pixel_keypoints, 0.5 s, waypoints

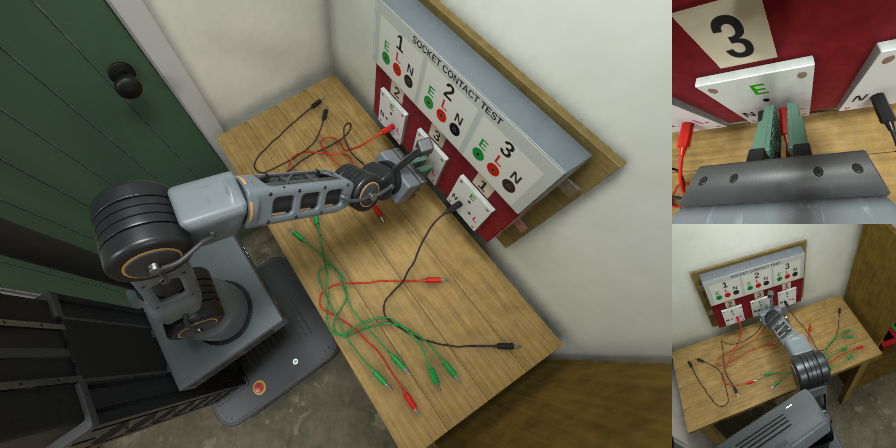R 181 -118 699, 77 -28 57, 53 78 -34, 12. Base. Camera 1541, -7 -36 -93

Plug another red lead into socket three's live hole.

R545433500577404504590428496 B500500500
